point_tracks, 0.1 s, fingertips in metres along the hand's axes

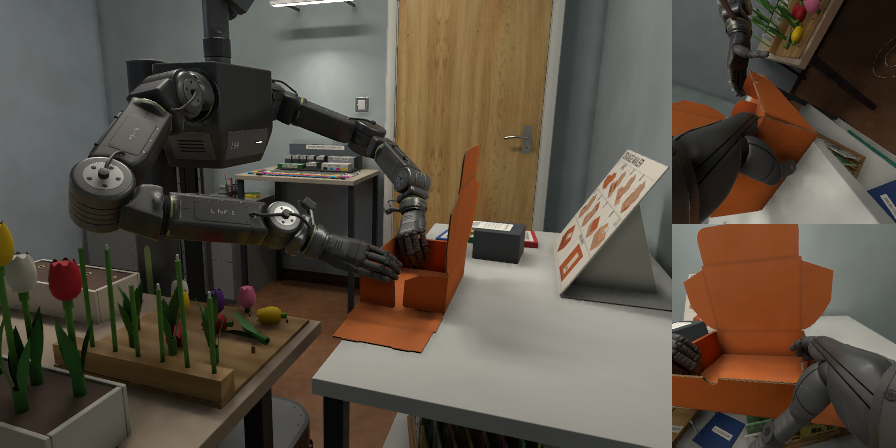R 66 85 954, 49 54 68, 82 -2 -57, 81, tips 13 -25 94, 18 103 95, 3 104 96, -10 104 94, -24 99 76. L 182 87 1140, 26 96 5, 43 -17 89, 6, tips 12 -32 103, 18 -51 105, 3 -50 105, -10 -50 102, -24 -50 92. Base. Camera 413, 0 -97 -23
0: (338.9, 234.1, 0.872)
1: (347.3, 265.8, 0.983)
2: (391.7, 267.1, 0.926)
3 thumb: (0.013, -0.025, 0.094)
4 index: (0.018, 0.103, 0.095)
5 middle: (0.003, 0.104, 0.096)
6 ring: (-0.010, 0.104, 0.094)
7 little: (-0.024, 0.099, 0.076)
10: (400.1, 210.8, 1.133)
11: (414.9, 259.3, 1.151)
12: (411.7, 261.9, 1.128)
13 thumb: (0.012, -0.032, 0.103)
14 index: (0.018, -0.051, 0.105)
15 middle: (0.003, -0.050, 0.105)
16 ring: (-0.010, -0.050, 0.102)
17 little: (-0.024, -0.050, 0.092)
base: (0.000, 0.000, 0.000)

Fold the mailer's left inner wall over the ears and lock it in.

0: (339.1, 234.3, 0.872)
1: (347.4, 266.0, 0.983)
2: (391.8, 267.3, 0.926)
3 thumb: (0.012, -0.024, 0.095)
4 index: (0.018, 0.103, 0.096)
5 middle: (0.003, 0.103, 0.096)
6 ring: (-0.010, 0.104, 0.093)
7 little: (-0.024, 0.101, 0.075)
10: (400.3, 211.9, 1.134)
11: (414.9, 260.5, 1.150)
12: (412.5, 262.5, 1.132)
13 thumb: (0.013, -0.037, 0.102)
14 index: (0.018, -0.048, 0.103)
15 middle: (0.003, -0.049, 0.104)
16 ring: (-0.010, -0.048, 0.102)
17 little: (-0.024, -0.049, 0.092)
